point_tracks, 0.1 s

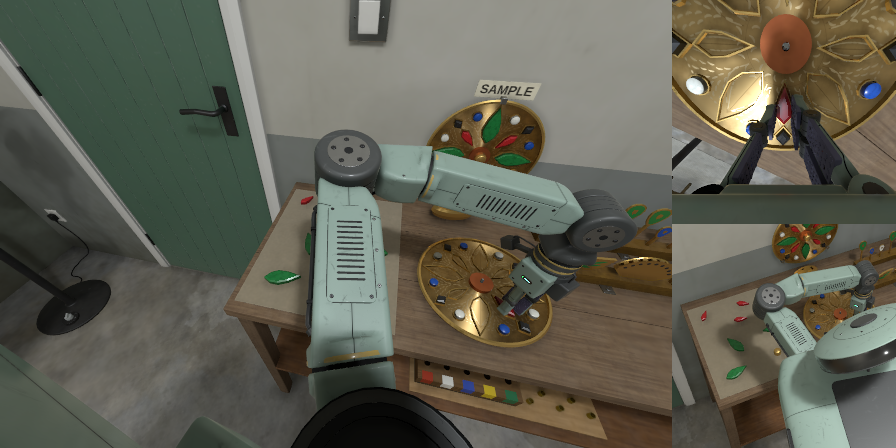R 369 171 536, 0 72 70, 91 -29 29, 18. Base. Camera 1306, 0 -72 -70
0: (541.8, 270.5, 0.452)
1: (503.1, 307.3, 0.530)
2: (515.9, 300.4, 0.541)
base: (0.000, 0.000, 0.000)

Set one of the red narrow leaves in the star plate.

0: (541.8, 270.5, 0.452)
1: (501.3, 308.2, 0.529)
2: (517.6, 299.5, 0.543)
